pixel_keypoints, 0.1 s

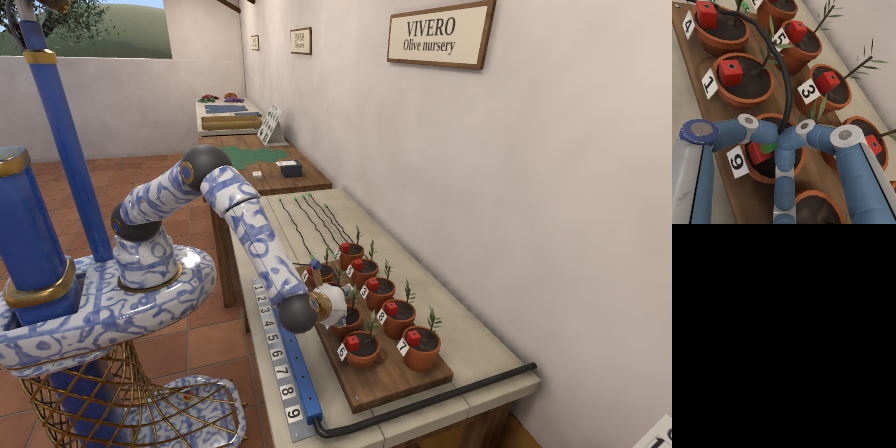R 13 189 866, 32 12 94, 91 22 -34, 0, tips 0 -13 133, 1 1 132, -8 5 131. Base. Camera 680, 3 -89 -45

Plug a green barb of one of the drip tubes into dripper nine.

R487618495497607500512615492t500522482i475485469m523486474 B500500500
